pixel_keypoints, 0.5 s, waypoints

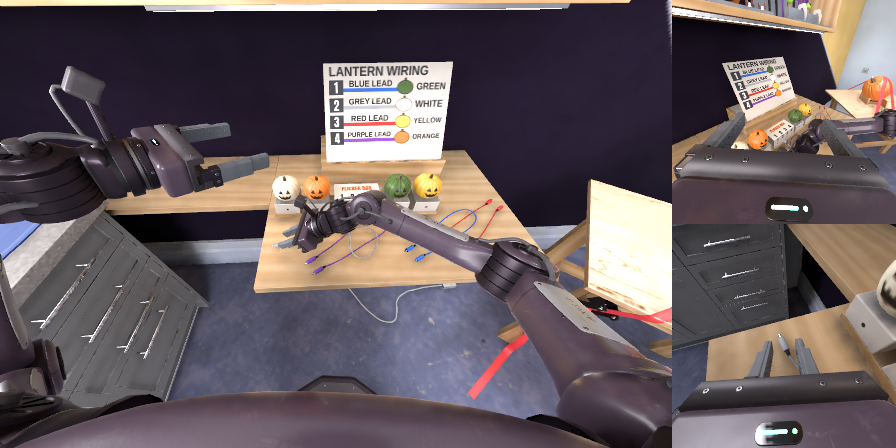R -148 44 655, -79 29 54, 16 -75 64, 32. L -152 -126 356, 70 -40 59, 70 57 -44, 110. Base. Camera 568, 0 -65 -76

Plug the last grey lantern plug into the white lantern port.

R473510532442537530447516528 L314408500426408500385358499 B500500500
